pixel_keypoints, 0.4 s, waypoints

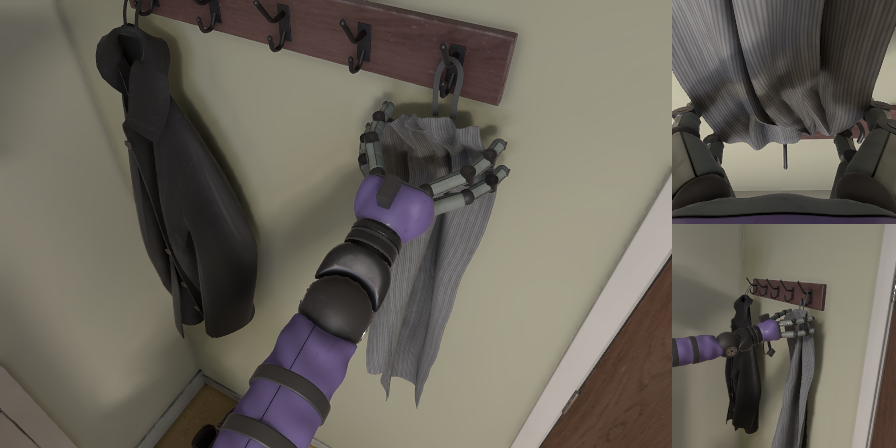R 118 -107 627, 47 -79 39, -87 -35 35, 126, tips 18 -90 136, 18 84 139, -18 63 149, -18 -79 143. Camera 1768, -1 -71 -71

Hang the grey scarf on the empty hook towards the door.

R553483500t500496497i500510495m500516495r500493496
